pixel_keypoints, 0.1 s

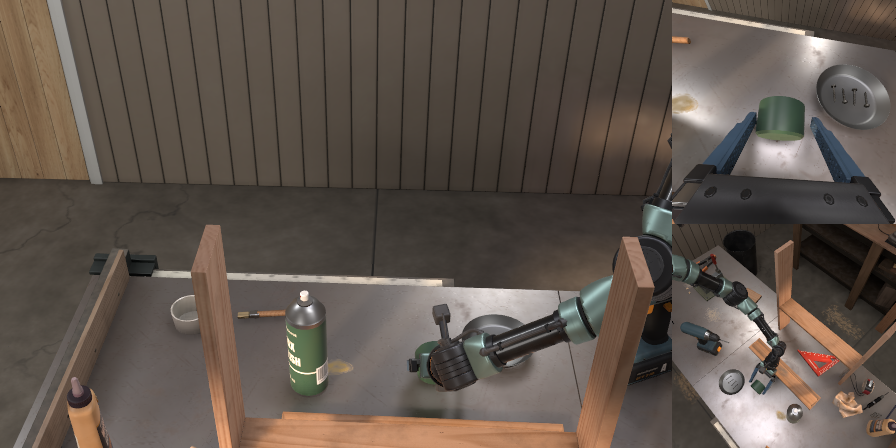R 176 244 1459, 1 16 99, 100 -3 0, 80. Camera 1113, -2 -79 -61

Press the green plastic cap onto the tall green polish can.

R608720499571709500628707500
